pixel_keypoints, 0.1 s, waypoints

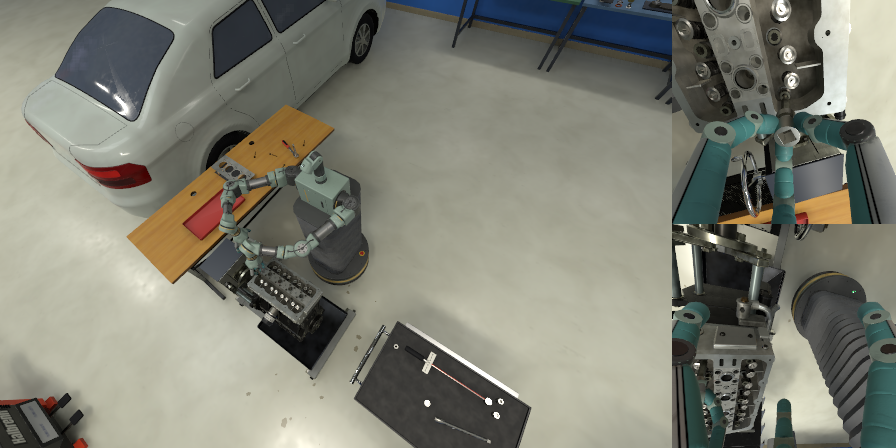R -525 111 1700, 22 43 87, 74 -66 14, 142, tips 0 -82 146, 71 41 147, -71 41 147. L -461 274 1652, -1 63 77, -25 75 -61, 15, tips 0 19 145, 12 -7 144, -12 -7 144. Base. Camera 2515, -9 -49 -87

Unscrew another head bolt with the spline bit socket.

R403514500403539500423512500t500499500i499500500 L417553502419574498424563505t500468479i472523474m531523472 B500500500
